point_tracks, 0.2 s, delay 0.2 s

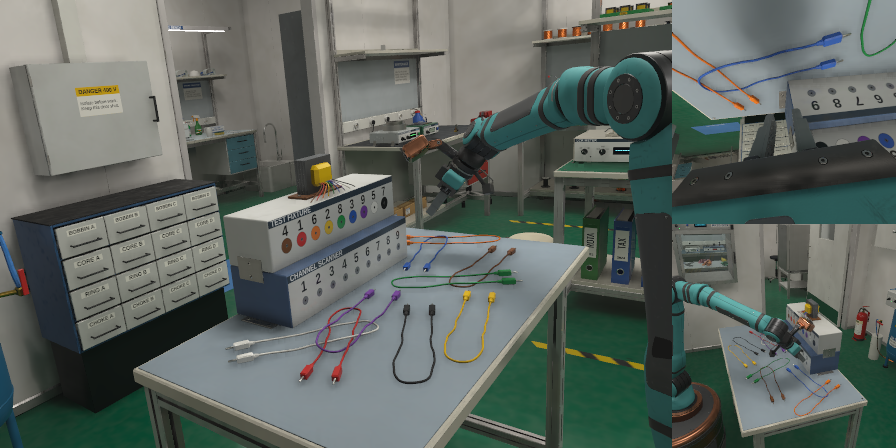R 254 -40 1399, -48 75 46, -41 27 -87, 24. Camera 481, -9 -96 -26
0: (458.8, 171.4, 1.344)
1: (434.2, 205.8, 1.418)
2: (430.0, 210.0, 1.380)

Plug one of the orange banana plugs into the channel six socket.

0: (434.3, 177.8, 1.465)
1: (410.7, 211.4, 1.524)
2: (410.2, 215.3, 1.482)
